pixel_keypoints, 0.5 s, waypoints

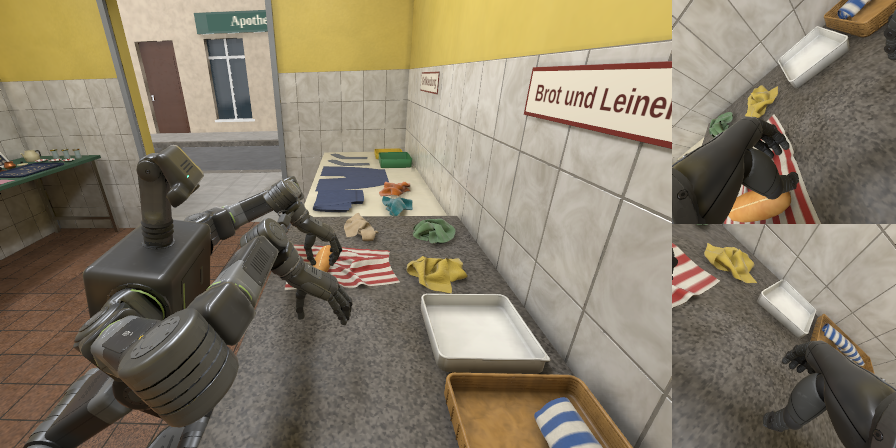R -31 201 743, 3 91 41, 100 -4 2, 78, tips 15 0 124, 21 93 125, 4 93 125, -13 94 122, -27 95 107. L -39 106 954, 3 91 42, -100 3 -1, 36, tips 15 -22 124, 21 -72 125, 4 -72 125, -13 -73 122, -27 -75 109. Base. Camera 604, -3 -91 -41

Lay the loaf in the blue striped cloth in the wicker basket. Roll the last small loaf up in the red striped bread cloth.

R483562503464632502507629502t500501500m500500500r500500500l499500500 L484496502477553502493552502t500501500i500500500m500500500r500500500l500500500 B453644500
